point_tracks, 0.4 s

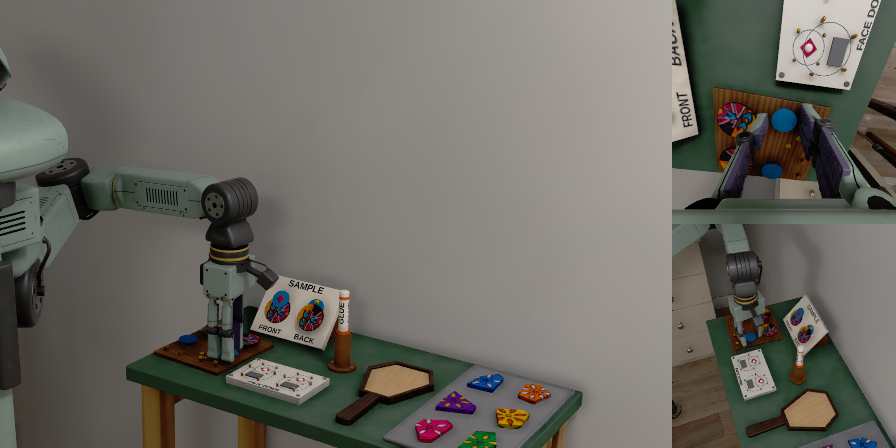R -178 198 1848, -3 96 29, -41 25 -88, 40. Camera 757, 3 -96 -29
0: (228.4, 274.2, 1.814)
1: (236.8, 336.2, 1.875)
2: (218.8, 348.7, 1.822)

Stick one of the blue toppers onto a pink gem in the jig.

0: (228.3, 274.2, 1.814)
1: (235.4, 337.2, 1.871)
2: (220.2, 347.7, 1.826)
